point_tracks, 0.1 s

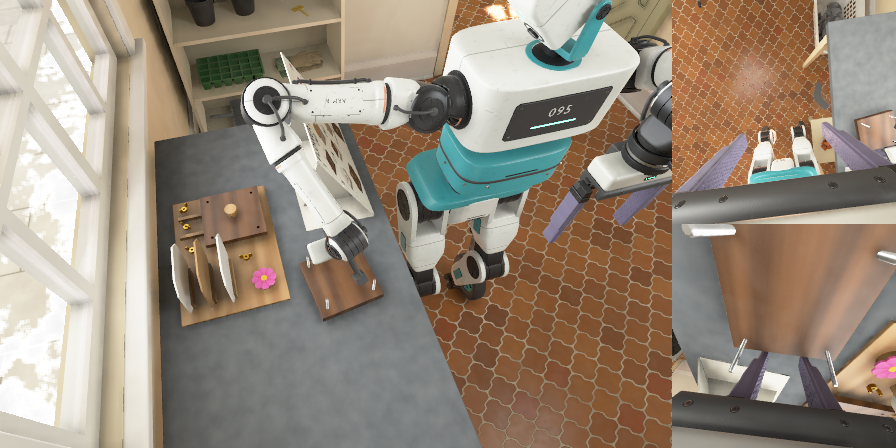R -26 61 1076, -20 10 98, -92 33 -22, 51. L 434 2 725, 1 56 83, -97 22 -14, 128. Base. Camera 1769, -1 -56 -83
0: (334.0, 244.5, 0.959)
1: (337.6, 242.2, 1.084)
2: (312.0, 251.8, 1.068)
10: (625.5, 178.7, 0.626)
11: (548.1, 233.5, 0.715)
12: (623.6, 214.6, 0.735)
base: (0.000, 0.000, 0.000)

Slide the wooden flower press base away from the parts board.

0: (333.7, 238.0, 0.938)
1: (337.0, 236.9, 1.062)
2: (312.0, 246.3, 1.047)
10: (625.5, 179.0, 0.626)
11: (548.1, 233.8, 0.714)
12: (623.7, 214.9, 0.735)
